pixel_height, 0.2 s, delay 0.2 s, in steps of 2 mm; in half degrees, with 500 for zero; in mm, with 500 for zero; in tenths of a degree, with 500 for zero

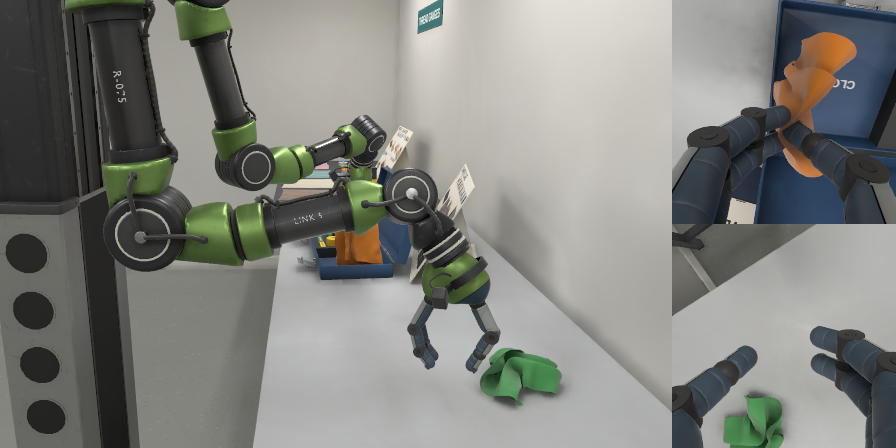R 165 382 765, 0 100 0, -93 0 36, 40, tips 0 -29 145, 12 28 147, -12 28 147. L 66 363 1540, 0 100 -1, -15 1 99, 0, tips 0 8 145, 12 -4 146, -12 -5 147. Base. Camera 1351, 0 24 97, 100 -1 0

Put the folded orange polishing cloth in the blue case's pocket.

R450357484500500500499t500500500i500500500m500500500 L358229474500493500500t500478488i500516492m500517491 B500500500
